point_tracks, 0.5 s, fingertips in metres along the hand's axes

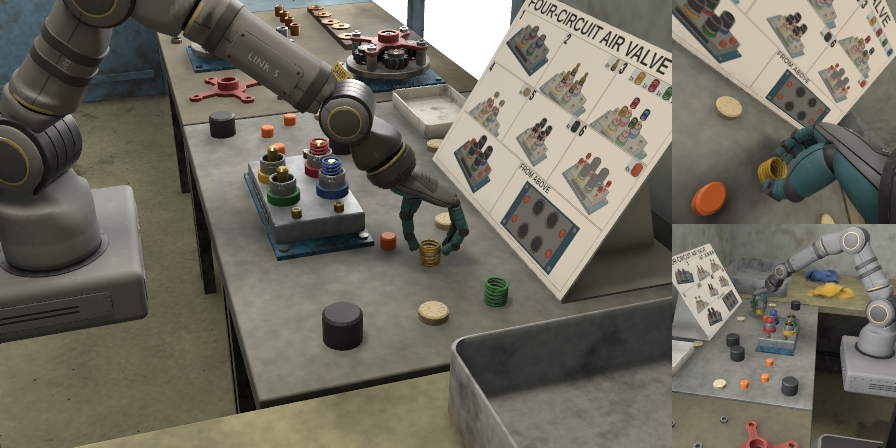R 125 25 1039, 2 87 49, 100 2 -8, 29, tips 13 18 105, 20 60 105, 5 59 106. Base. Camera 562, -2 -87 -49
0: (433.4, 159.0, 0.980)
1: (411.2, 241.7, 1.041)
2: (448.8, 242.5, 1.037)
3 thumb: (0.013, 0.018, 0.105)
4 index: (0.020, 0.060, 0.105)
5 middle: (0.005, 0.059, 0.106)
base: (0.000, 0.000, 0.000)

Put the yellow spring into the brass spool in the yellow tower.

0: (433.3, 159.3, 0.981)
1: (418.6, 242.2, 1.040)
2: (441.2, 242.7, 1.038)
3 thumb: (0.013, 0.023, 0.104)
4 index: (0.020, 0.055, 0.106)
5 middle: (0.005, 0.053, 0.105)
